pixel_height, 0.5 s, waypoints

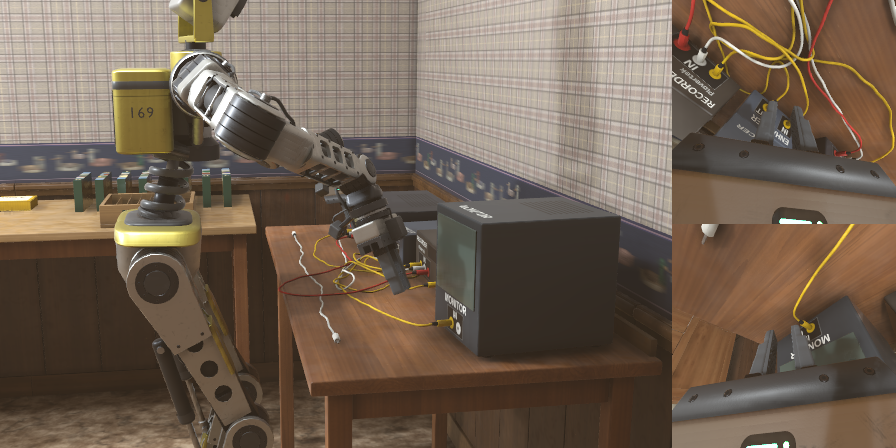R 110 390 1375, 37 90 -22, 41 5 91, 21. L 55 388 1875, 37 93 7, -67 21 72, 20. Base. Camera 489, 0 20 98, 100 1 0

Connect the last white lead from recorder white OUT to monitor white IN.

R365285098503553497500 L325212101505450509500 B500500500
